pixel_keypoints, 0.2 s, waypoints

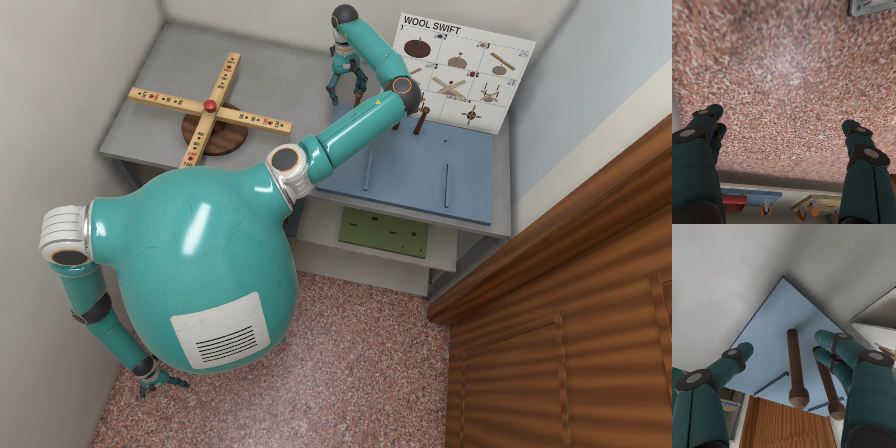R 34 -400 1282, 4 64 77, 84 -44 32, 68, tips 0 -43 146, 12 42 146, -12 42 147. L -613 589 1470, -1 64 77, 99 -12 11, 126, tips 0 75 145, 12 -74 147, -12 -74 147. Base. Camera 1873, 11 -43 -90

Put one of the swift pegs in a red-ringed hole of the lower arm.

R512260505503320505522306504t500500500i500501500m500501500 L318726500 B500500500
